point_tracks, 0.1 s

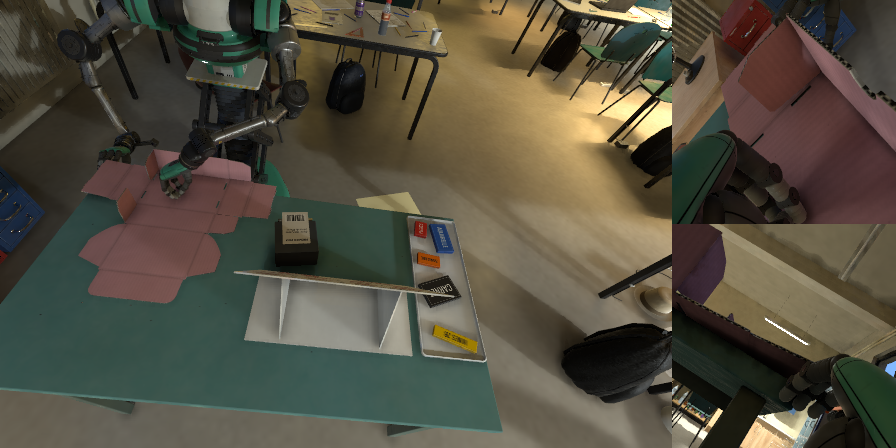R -769 -171 1075, 12 97 -19, 19 -21 -96, 73, tips 15 3 124, 21 90 125, 4 91 125, -13 91 122, -27 89 109. L -500 -105 976, -14 74 66, 99 13 6, 0, tips 11 -44 119, 23 -44 122, 3 -50 125, -12 -51 122, -28 -53 109. Base. Camera 1557, 13 -61 -78
0: (118.8, 143.7, 1.098)
1: (124.7, 179.5, 1.120)
2: (111.8, 170.1, 1.031)
3: (0.015, 0.003, 0.124)
4: (0.021, 0.090, 0.125)
5: (0.004, 0.091, 0.125)
6: (-0.013, 0.091, 0.122)
7: (-0.027, 0.089, 0.109)
10: (171.8, 157.6, 0.896)
11: (183.1, 190.7, 0.976)
12: (176.7, 189.9, 0.975)
13: (0.011, -0.044, 0.119)
14: (0.023, -0.044, 0.122)
15: (0.003, -0.050, 0.125)
16: (-0.012, -0.051, 0.122)
17: (-0.028, -0.053, 0.109)
base: (0.000, 0.000, 0.000)

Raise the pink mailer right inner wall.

0: (110.8, 133.0, 1.055)
1: (119.2, 170.4, 1.084)
2: (106.0, 161.0, 0.995)
5: (0.004, 0.090, 0.125)
6: (-0.012, 0.091, 0.122)
7: (-0.028, 0.092, 0.108)
10: (173.0, 159.8, 0.903)
11: (184.5, 192.5, 0.983)
12: (178.2, 191.7, 0.982)
13: (0.010, -0.042, 0.120)
14: (0.026, -0.054, 0.126)
15: (0.002, -0.052, 0.126)
16: (-0.012, -0.050, 0.122)
